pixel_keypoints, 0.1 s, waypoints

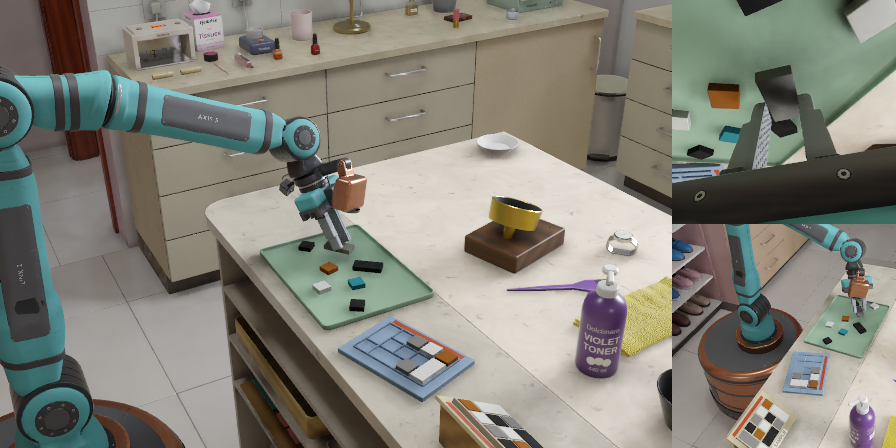R 8 32 1653, 41 88 24, 45 -43 78, 26. Camera 849, -3 -88 -47

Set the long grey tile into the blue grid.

R485458446512542456514527456
